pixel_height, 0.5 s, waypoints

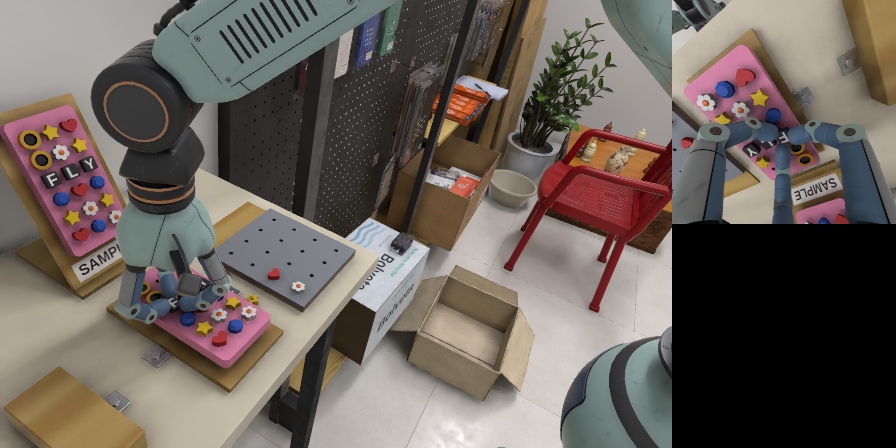R -126 422 368, 0 100 -1, -100 0 3, 14, tips 0 -16 134, 11 7 132, -14 7 132. Base. Camera 464, 9 60 79, 99 -15 0

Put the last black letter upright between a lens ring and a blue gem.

R171295057500500500486t500509494i492495494m512492491 B500500500
